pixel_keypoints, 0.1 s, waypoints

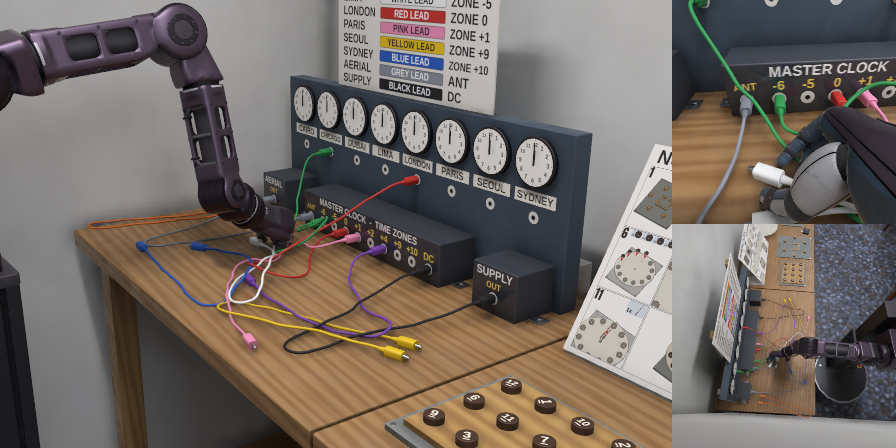R -115 25 1490, -12 52 85, 98 -6 17, 13, tips 13 21 104, 13 58 105, 6 36 62, -8 34 56, -18 33 50. Base. Camera 492, 0 -95 -31

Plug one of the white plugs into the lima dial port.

R441465500430518500446517500t499504500i500495500m500500500r500500500l500500500 B500500501
